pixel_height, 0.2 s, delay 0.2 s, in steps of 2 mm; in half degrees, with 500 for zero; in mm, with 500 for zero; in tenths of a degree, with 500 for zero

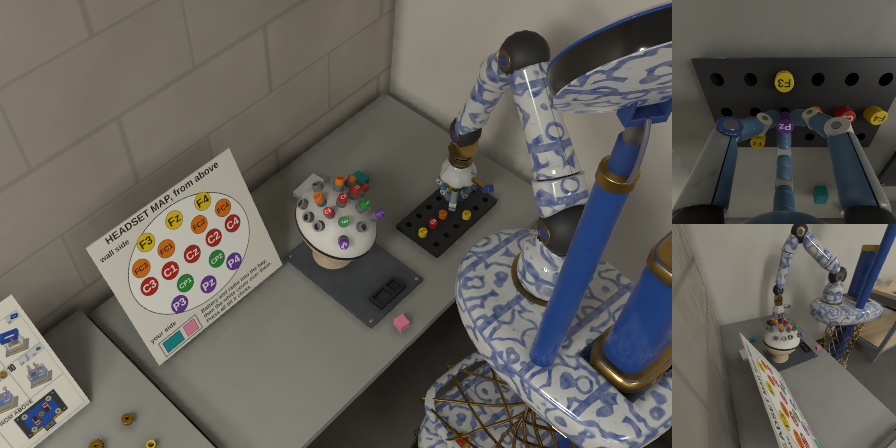R 291 1541 1277, 1 100 0, -96 1 -27, 14, tips 0 -14 146, 14 8 146, -14 8 146. Base. Camera 2331, -1 79 61, 100 1 0

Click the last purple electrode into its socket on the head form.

R444185422500500501486t500519489i476486483m523486484 B500500500
